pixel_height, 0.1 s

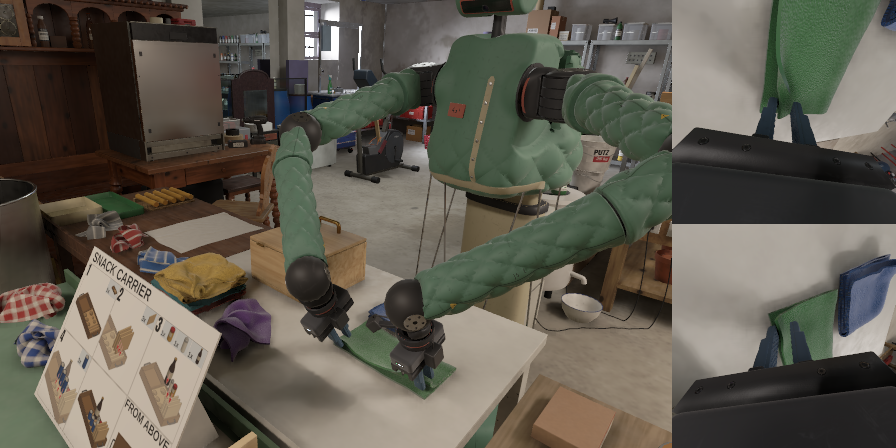R 26 584 854, 34 87 35, 61 -49 62, 18. L 187 587 726, 25 93 26, 65 -36 67, 20. Camera 616, 1 35 94, 100 -2 0

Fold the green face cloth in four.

R338336037497500503500 L419380029496500503500
